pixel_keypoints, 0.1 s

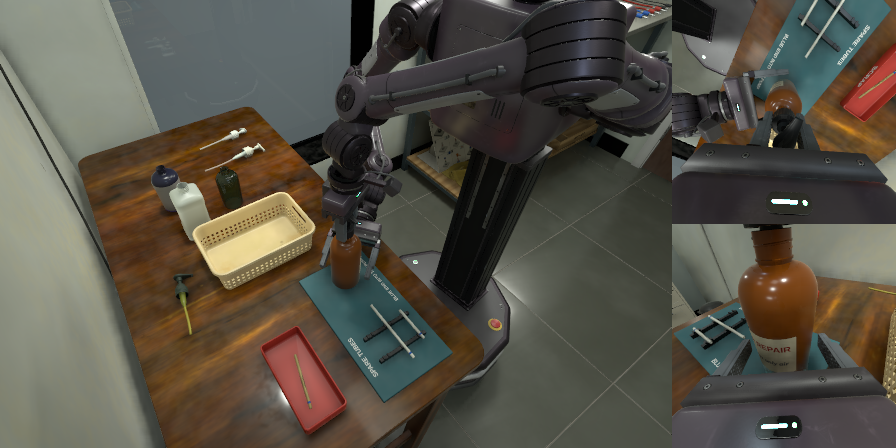R 22 101 895, -30 87 -38, -95 -23 21, 96. L 21 10 801, 1 69 73, -48 64 -60, 32. Base. Camera 774, -1 -69 -73

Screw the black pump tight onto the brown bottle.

R523496500 L510443504506513516511503492 B500500500
